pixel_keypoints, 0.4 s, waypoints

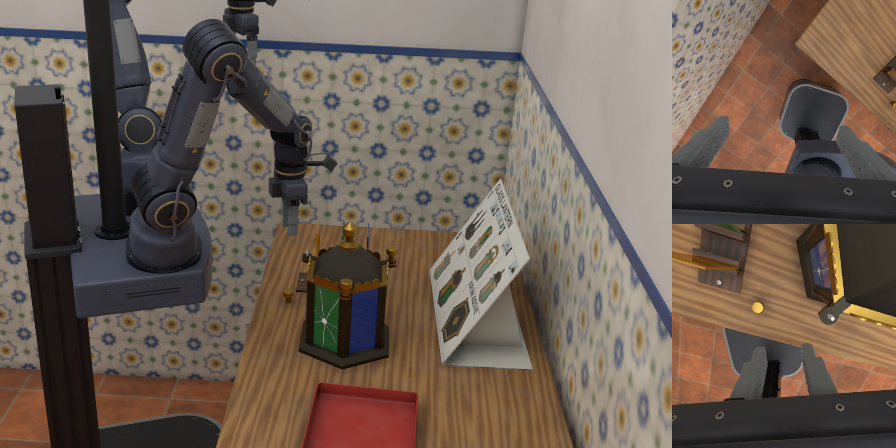R -102 4 1892, -4 90 43, 30 42 -85, 35. L -244 -428 2222, -4 91 42, 51 38 -77, 110. Camera 1040, 4 -90 -43

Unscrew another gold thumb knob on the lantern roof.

R457438463463508465449524463 L405183500416261500395244500
